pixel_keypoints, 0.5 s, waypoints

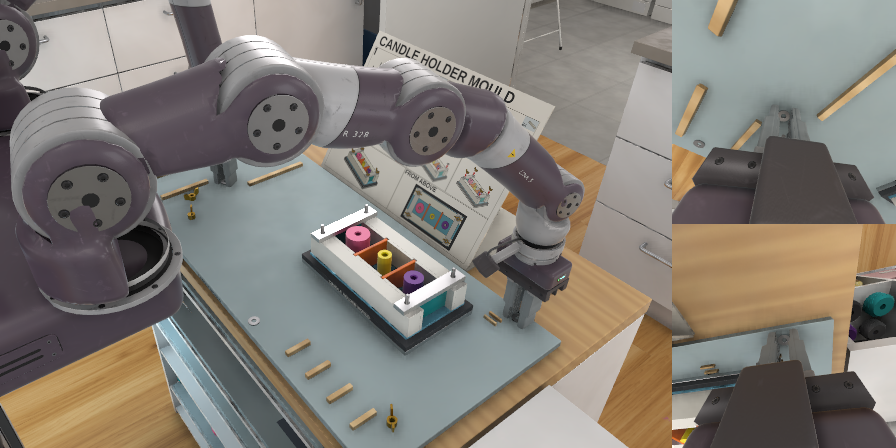R 278 135 916, 0 80 61, 60 49 -64, 17. L -224 -94 1220, 0 80 61, 92 24 -32, 17. Base. Camera 687, 0 -80 -61

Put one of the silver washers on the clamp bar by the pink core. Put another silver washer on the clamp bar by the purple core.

R670471453648563454664579459 L409317429422406434409401433 B500500500
